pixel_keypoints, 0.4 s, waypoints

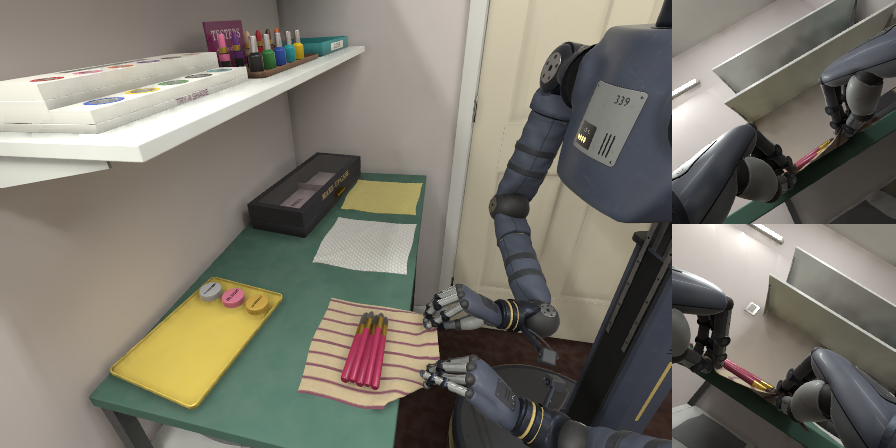R 191 201 722, -87 41 26, -49 -76 -42, 0, tips 15 41 125, 21 50 126, 4 48 125, -13 47 122, -28 49 110. L 173 264 635, -78 14 61, 38 88 30, 0, tips 15 -38 125, 23 -49 125, 4 -48 126, -12 -47 122, -28 -90 109. Base. Camera 1021, -6 -86 -50

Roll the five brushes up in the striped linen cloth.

R651615500595653502590640498t502522491i499488495m500494497r500501500l500500500 L665731503598733509590703496t500517500i498477501m500477500r499475501l500509501 B500500500
